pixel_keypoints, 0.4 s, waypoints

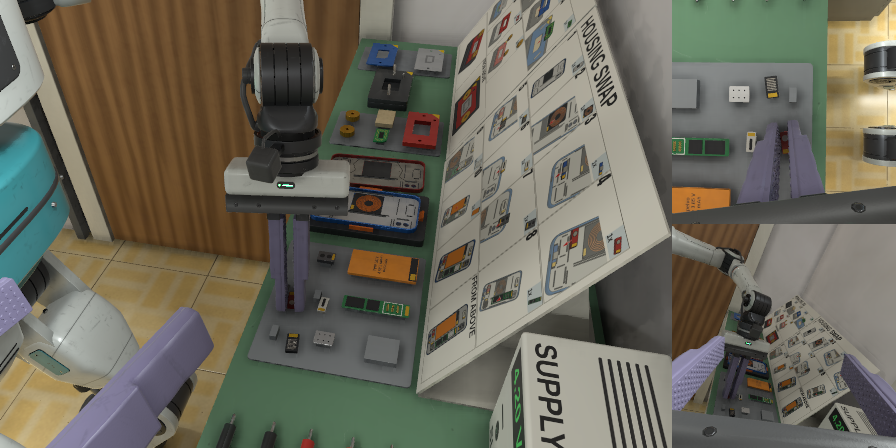R -129 50 287, 43 -55 71, 87 5 -49, 128. L -53 87 668, -2 91 42, -100 -3 3, 10. Camera 533, 0 -74 -67

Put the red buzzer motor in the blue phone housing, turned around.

L453460490443601491465601491
